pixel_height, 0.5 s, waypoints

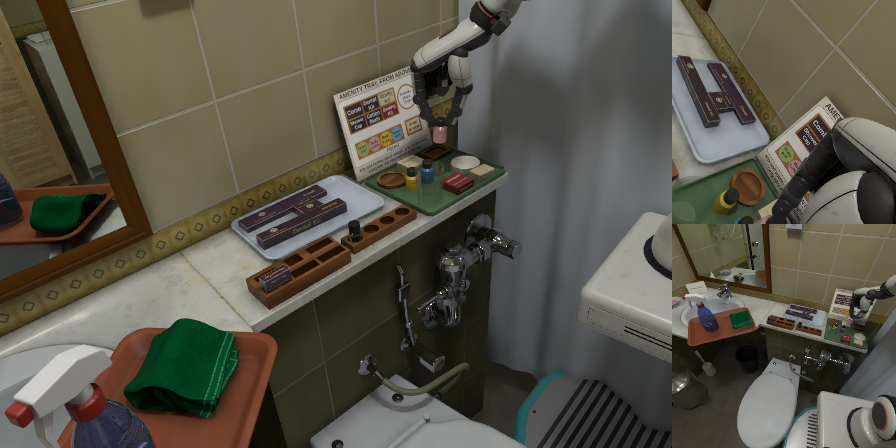R 160 427 995, 0 100 1, -93 -1 37, 6, tips 22 46 177, 22 83 178, 9 64 89, -14 60 80, -31 59 72. Base. Camera 577, -6 55 83, 99 12 0

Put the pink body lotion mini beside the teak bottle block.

R414135164500496500494t501512497i502488496m500499500r500500500l501500500 B500500500
